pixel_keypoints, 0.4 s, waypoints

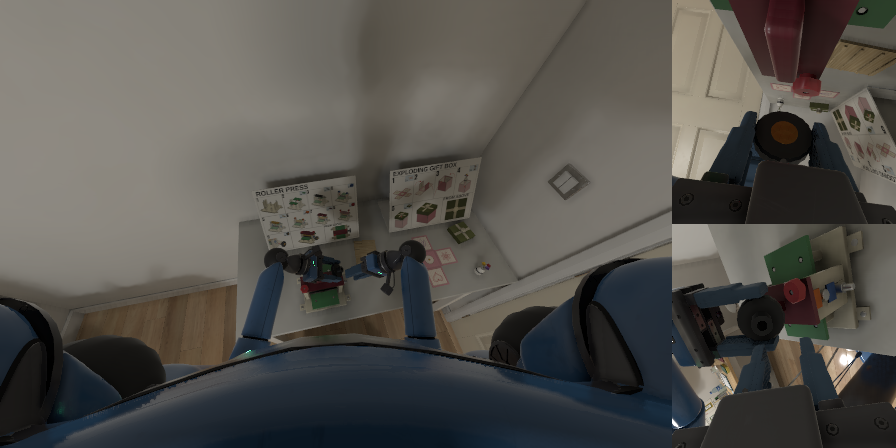R 58 173 769, -72 40 57, 69 35 63, 31. L 1 167 799, 82 26 52, -7 -85 53, 52. Base. Camera 941, 0 -53 -85

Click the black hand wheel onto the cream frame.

R556593400523609451552609447 L471557479500554479500579489 B500500500
